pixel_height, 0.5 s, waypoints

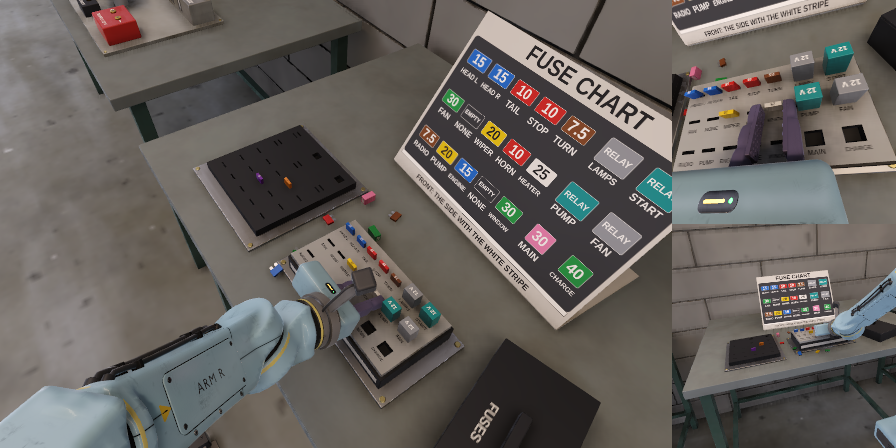R 60 532 296, 75 41 52, 56 1 -83, 23. Base. Camera 585, 1 78 63, 100 -2 0

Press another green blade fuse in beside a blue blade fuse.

R364294082506506504500 B500500500
